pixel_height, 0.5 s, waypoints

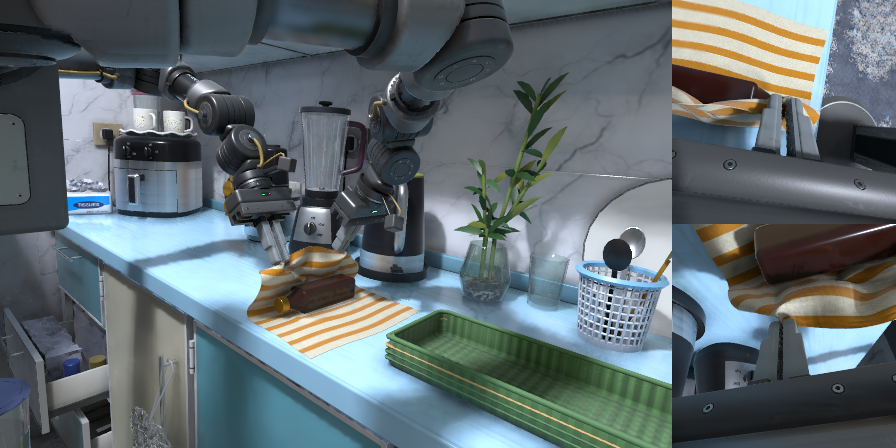R 18 192 804, -38 84 38, -71 0 -71, 2. L -87 192 693, 40 82 -41, -71 -1 -71, 7. Camera 297, 1 19 98, 100 -5 0

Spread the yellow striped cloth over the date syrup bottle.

R361274058509499509499 L300291059507500506499
